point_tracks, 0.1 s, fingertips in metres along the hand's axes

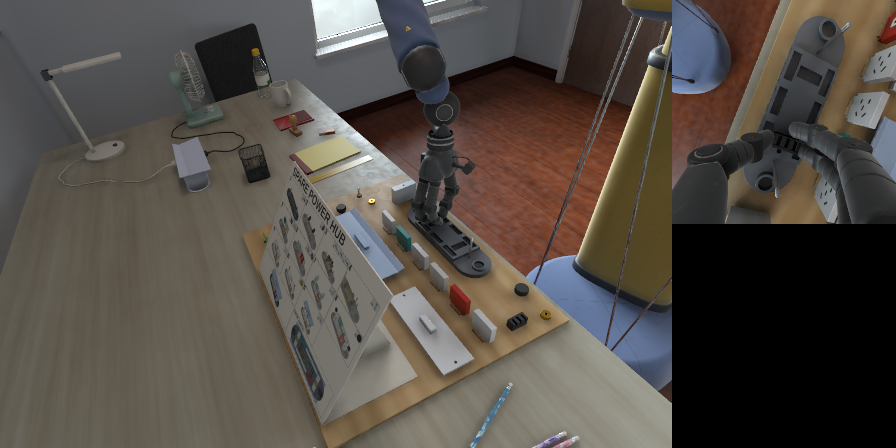R 254 -23 981, 9 87 49, -74 39 -55, 23, tips 0 -24 176, 15 15 175, -15 28 178. Camera 707, -13 -75 -65
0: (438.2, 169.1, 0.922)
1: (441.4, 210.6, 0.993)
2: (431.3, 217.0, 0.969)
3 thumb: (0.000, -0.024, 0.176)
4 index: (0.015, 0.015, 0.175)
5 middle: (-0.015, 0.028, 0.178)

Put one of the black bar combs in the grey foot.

0: (436.4, 169.5, 0.927)
1: (440.2, 212.4, 0.989)
2: (433.5, 216.6, 0.975)
3 thumb: (0.000, -0.016, 0.173)
5 middle: (-0.015, 0.014, 0.174)
